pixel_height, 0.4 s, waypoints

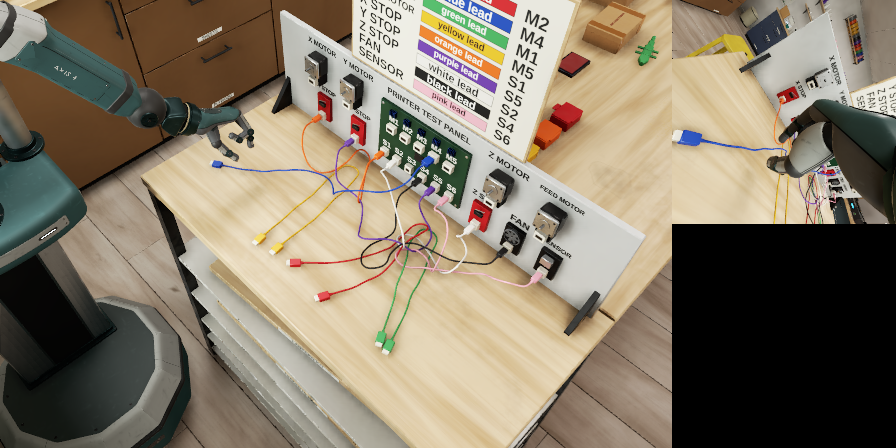R -210 917 930, 39 91 -12, 71 -22 67, 16, tips 15 25 124, 15 68 125, 6 44 74. Base. Camera 1009, -1 78 62, 100 1 0

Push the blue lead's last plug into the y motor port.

R212149052463452489500t500500500i500500500m500500500 B500500500
